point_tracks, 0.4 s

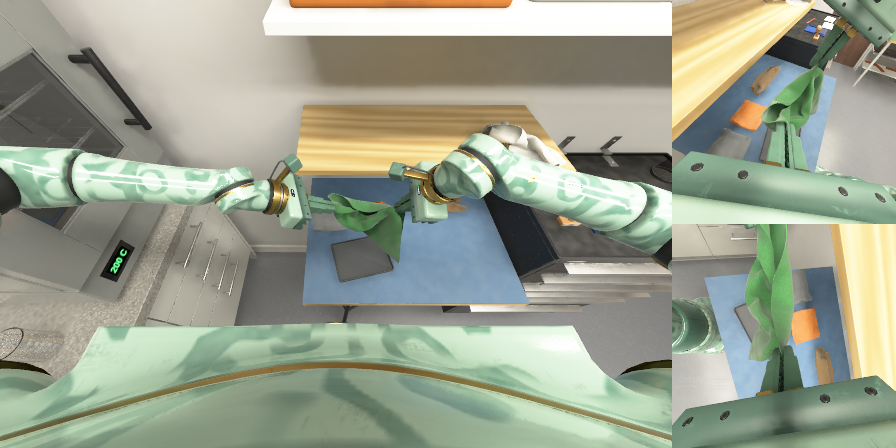R 152 -40 524, -24 20 95, 0 -98 21, 3. L -18 -40 528, 77 9 63, 26 86 -44, 2. Base. Head 0 58. Camera 1584, 0 -53 -85
0: (434.0, 187.7, 0.410)
1: (400.4, 210.5, 0.522)
2: (399.8, 201.3, 0.527)
10: (280.3, 197.9, 0.452)
11: (328.4, 210.0, 0.523)
12: (326.1, 202.3, 0.533)
base: (0.000, 0.000, 0.000)
head: (-0.001, 1.013)

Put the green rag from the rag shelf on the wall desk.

0: (442.0, 189.3, 0.411)
1: (405.1, 210.4, 0.522)
2: (404.6, 202.2, 0.526)
10: (286.7, 194.7, 0.433)
11: (327.4, 210.3, 0.523)
12: (325.2, 203.0, 0.530)
